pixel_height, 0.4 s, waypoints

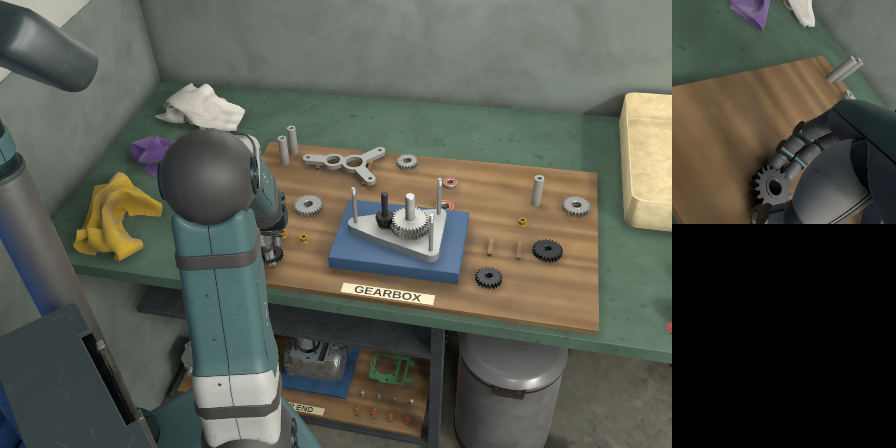R -181 903 937, 2 100 0, -4 0 100, 32, tips 15 20 124, 24 68 125, 6 68 125. Base. Camera 930, -5 67 74, 100 7 0

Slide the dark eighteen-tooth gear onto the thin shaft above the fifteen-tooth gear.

R273238054500500500485t501513498i499494499m500495499 B500500500
